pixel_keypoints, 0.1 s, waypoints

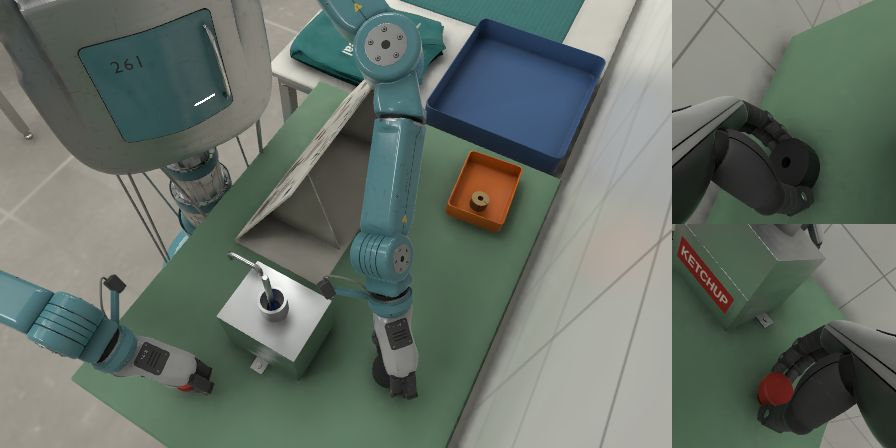R -238 244 804, 1 52 86, 95 25 -16, 34, tips 15 22 125, 24 71 126, 6 71 125. L 87 233 822, 0 52 85, -35 -80 49, 50, tips 15 -16 124, 24 -81 126, 7 -80 125. Base. Camera 840, -1 -52 -85

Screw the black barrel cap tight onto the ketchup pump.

R328694500336720499363735500t501510497i500497500m500499498 L560677501546690496559736506t501482497i499507499m499507499 B501500500
